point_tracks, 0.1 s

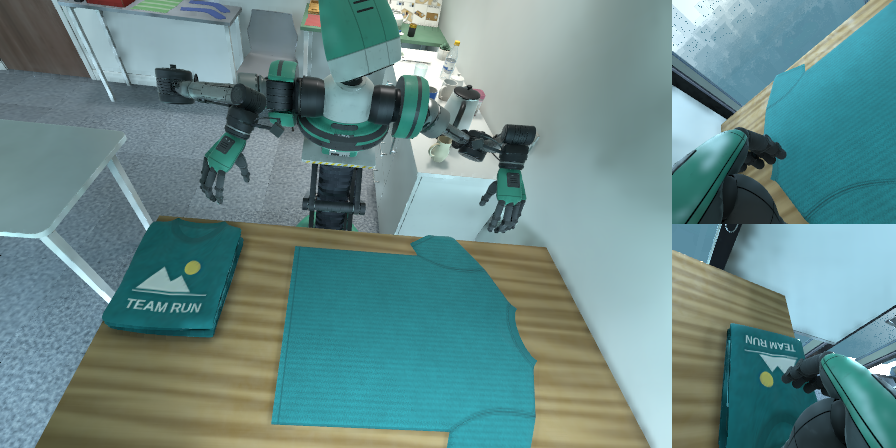R -266 -94 782, -10 63 77, -56 60 -57, 85, tips 15 -1 126, 21 97 126, 4 100 126, -12 101 122, -28 101 104. L 434 -28 865, -10 64 76, 2 -76 65, 85, tips 15 1 125, 21 -97 126, 4 -100 126, -12 -101 122, -28 -101 104. Base. Camera 829, 10 -64 -76
0: (223.6, 148.5, 0.690)
1: (246.5, 176.1, 0.812)
2: (216.0, 197.9, 0.752)
3: (0.015, -0.001, 0.126)
4: (0.021, 0.097, 0.126)
5: (0.004, 0.100, 0.126)
6: (-0.012, 0.101, 0.122)
7: (-0.028, 0.101, 0.104)
10: (509.8, 182.0, 0.773)
11: (481.7, 200.1, 0.898)
12: (492.9, 227.5, 0.831)
13: (0.015, 0.001, 0.125)
14: (0.021, -0.097, 0.126)
15: (0.004, -0.100, 0.126)
16: (-0.012, -0.101, 0.122)
17: (-0.028, -0.101, 0.104)
base: (0.000, 0.000, 0.000)

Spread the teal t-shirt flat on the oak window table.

0: (238.4, 161.4, 0.715)
1: (256.9, 186.1, 0.838)
2: (231.6, 209.0, 0.776)
3: (0.015, -0.001, 0.124)
4: (0.021, 0.095, 0.125)
5: (0.004, 0.097, 0.126)
6: (-0.012, 0.097, 0.122)
7: (-0.028, 0.097, 0.106)
10: (500.6, 187.3, 0.798)
11: (474.6, 204.5, 0.922)
12: (484.6, 230.8, 0.856)
13: (0.015, 0.001, 0.124)
14: (0.021, -0.096, 0.126)
15: (0.004, -0.097, 0.126)
16: (-0.012, -0.097, 0.122)
17: (-0.028, -0.097, 0.106)
